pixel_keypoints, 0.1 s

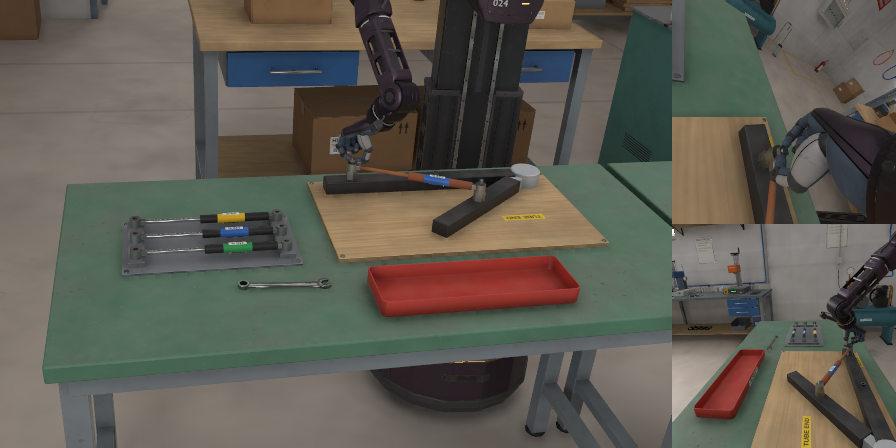R 37 -137 1865, -7 87 48, -81 -33 49, 4, tips 14 27 91, 15 51 92, 6 36 62, -8 34 56, -18 33 50. Base. Camera 843, 6 -87 -48

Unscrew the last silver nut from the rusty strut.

R520331500519408501512405499t501503497i501494497m500500498r500500498l501500498 B500500500
